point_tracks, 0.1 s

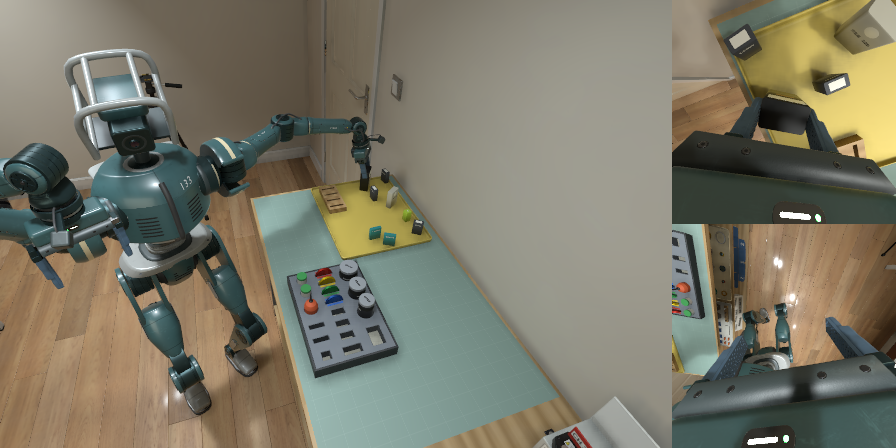R -450 75 701, -2 75 66, -73 44 -52, 110. L 130 -225 1617, 21 77 60, -26 64 -73, 58. Base. Camera 984, 2 -75 -66
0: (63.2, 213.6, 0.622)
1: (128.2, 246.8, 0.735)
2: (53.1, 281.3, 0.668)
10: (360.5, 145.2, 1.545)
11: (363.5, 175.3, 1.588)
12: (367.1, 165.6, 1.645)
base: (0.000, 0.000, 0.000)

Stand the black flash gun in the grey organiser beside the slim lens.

10: (360.8, 142.4, 1.536)
11: (364.0, 172.1, 1.583)
12: (367.1, 163.6, 1.633)
